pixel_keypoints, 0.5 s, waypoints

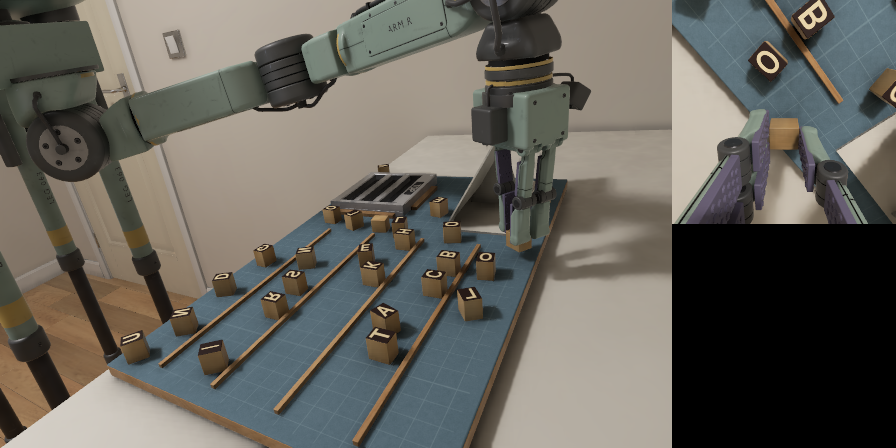R 208 -4 511, 16 91 38, -34 -31 89, 21. Base. Camera 295, -16 -91 -39

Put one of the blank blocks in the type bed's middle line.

R641173511655346520636342500
